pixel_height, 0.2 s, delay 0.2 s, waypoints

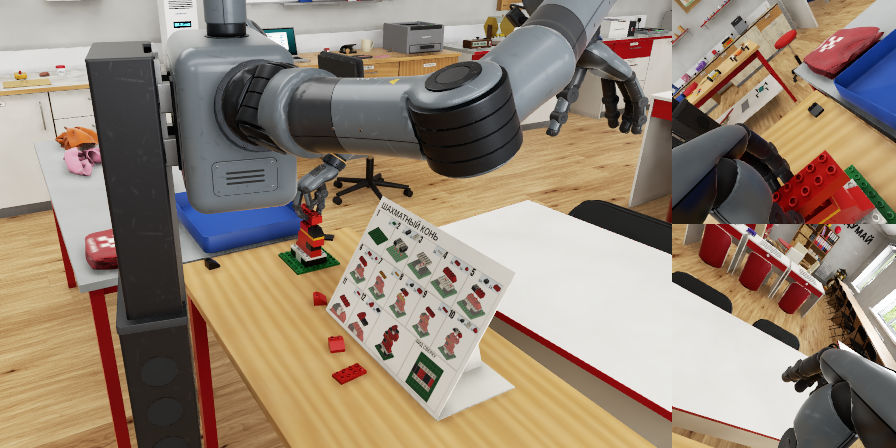R 382 227 888, 1 100 0, 95 -1 30, 96, tips 17 -13 122, 29 106 123, 6 107 125, -18 107 121. L -65 609 1453, 0 100 -1, 88 0 47, 25, tips 16 -24 123, 25 -66 125, 6 -66 125, -14 -42 56. Base. Camera 760, 0 40 91, 100 0 0

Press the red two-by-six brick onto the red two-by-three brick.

R586124533500500501500 L309211150498504499485t504469489i499516495m500516494r500500500 B500500500
